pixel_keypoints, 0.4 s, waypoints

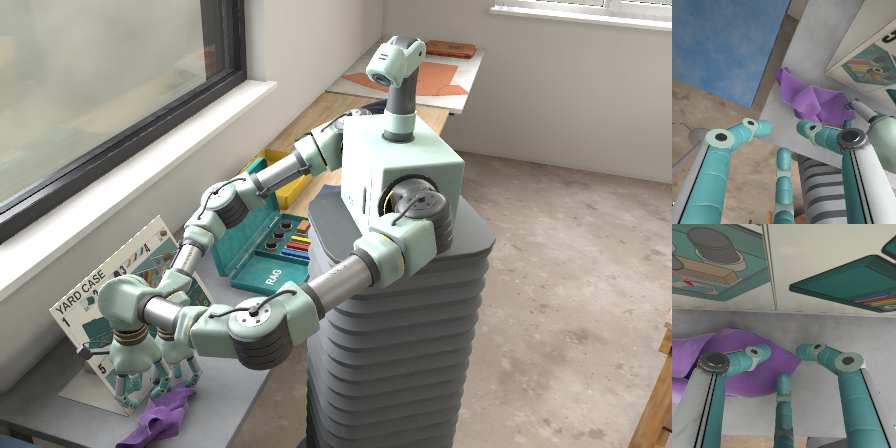R -373 371 1412, -4 86 51, 71 -34 62, 34, tips 0 -26 146, 21 12 146, -22 12 145. L -383 334 1180, -4 85 52, -60 -43 67, 34, tips 0 25 147, 21 -12 147, -21 -12 147. Base. Camera 1079, 4 -86 -52

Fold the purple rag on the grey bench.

R337677502336741505350728499t500506498i493496498m507496498 L299682500300736502313764498t500500500i501500500m500500500 B500500500
